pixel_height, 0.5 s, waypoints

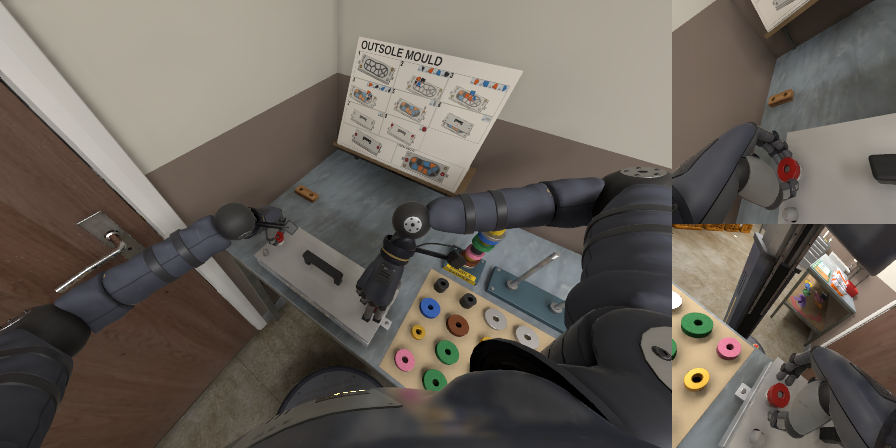R 99 544 187, 0 100 1, -55 0 -84, 38, tips 15 20 124, 24 73 125, 6 74 125, -10 41 62, -21 39 57. L -167 547 382, -1 100 0, -13 0 -99, 26, tips 15 -27 124, 23 -69 125, 6 -68 125, -10 -40 63, -21 -39 57. Base. Head -14 52. Camera 631, 0 79 61, 100 0 0

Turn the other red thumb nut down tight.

R377303086500409499499t500500500i500500500m500500500r500499503l500500502 L276235085500600499485t501490498i499507499m500506498r500500495l500499497 B500500500 E500500
